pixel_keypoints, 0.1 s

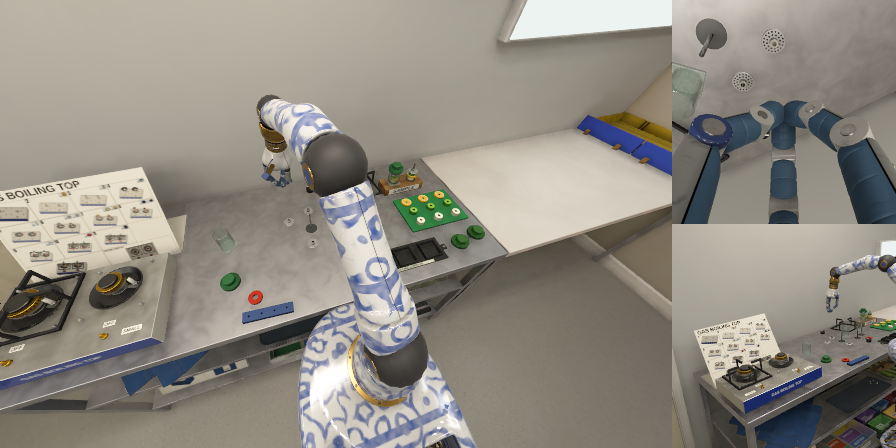R -187 -142 760, -13 53 84, -74 -61 27, 0, tips 0 -8 147, 6 4 148, -6 3 148. Base. Camera 1596, 0 -64 -77

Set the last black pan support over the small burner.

R441395500t500504498i494497497m507497497 B500458500
